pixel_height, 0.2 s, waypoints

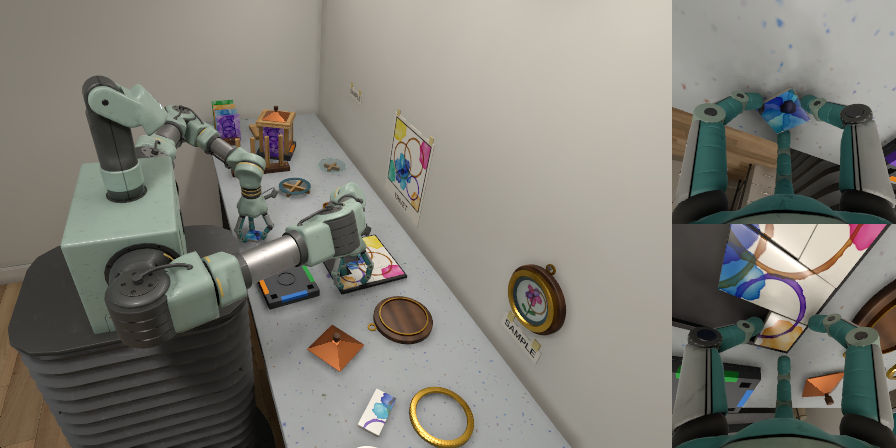R 87 847 912, 8 98 -20, 37 -22 -90, 59, tips 0 -35 146, 34 20 146, -33 19 146. L -211 861 1116, 0 100 0, 98 0 -22, 50, tips 0 30 146, 30 -18 146, -30 -17 146. Base. Camera 876, 3 59 81, 100 -6 0

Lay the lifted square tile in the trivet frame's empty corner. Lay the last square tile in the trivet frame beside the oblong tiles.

R347276029500500500499t500501500i501500500m500500500 L253224052500503500485t500495498i492504498m509503498 B500500500
